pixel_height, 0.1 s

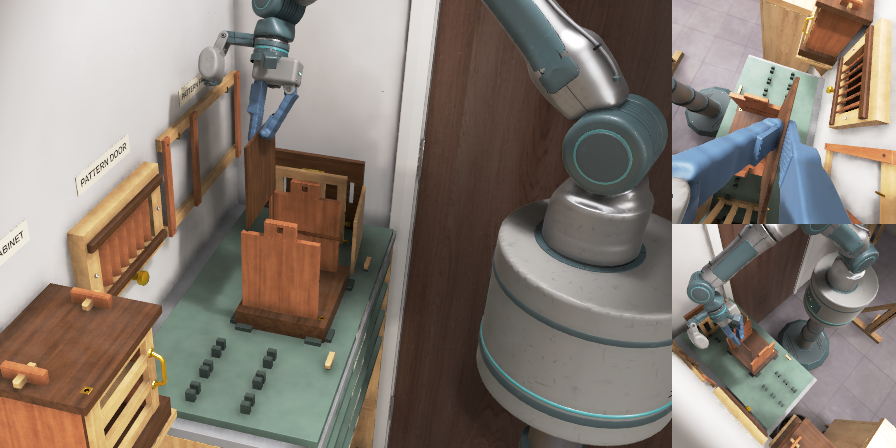R -115 586 1255, -12 87 -48, -97 0 25, 4. Base. Camera 967, 2 52 85, 100 -5 0

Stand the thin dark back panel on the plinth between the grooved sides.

R257138378500500501496 B500500500
